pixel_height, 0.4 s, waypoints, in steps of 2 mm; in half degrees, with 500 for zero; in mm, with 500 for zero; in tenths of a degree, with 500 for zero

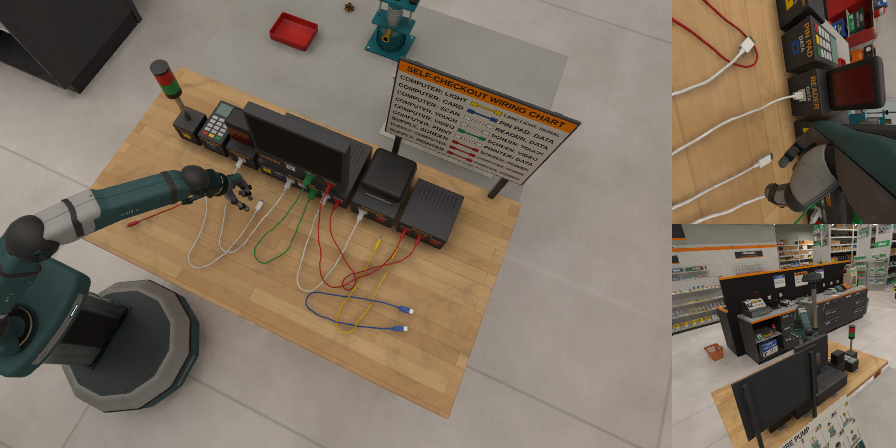R -270 1161 500, 43 83 -35, 13 33 94, 15, tips 15 25 124, 15 68 125, 6 43 74. Base. Camera 2088, 0 94 35, 100 0 0

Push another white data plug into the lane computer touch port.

R246203462520529502500t501500500i501501501m500500499 B501500501
